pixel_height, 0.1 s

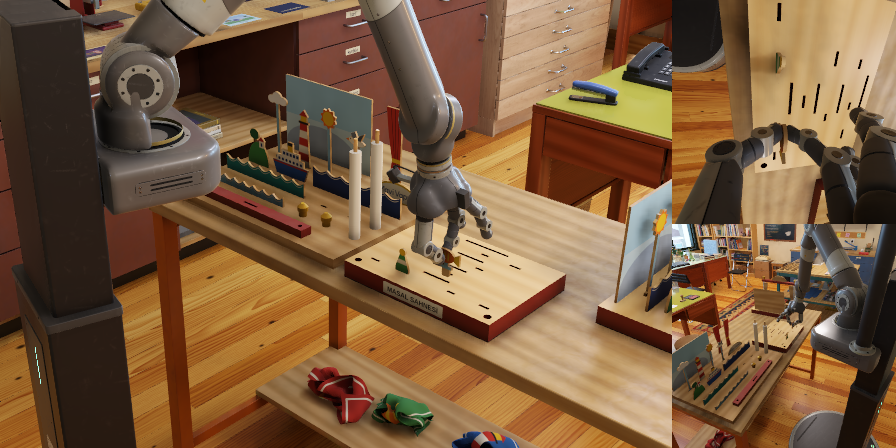R 195 804 1528, 14 98 17, 67 -22 71, 0, tips 0 -13 174, 30 94 176, 0 8 177, -30 94 176. Base. Camera 917, 0 44 90, 100 0 0

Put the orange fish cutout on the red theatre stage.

R446258101500500499500t500528484i500501499m500459472r500500500 B500500500
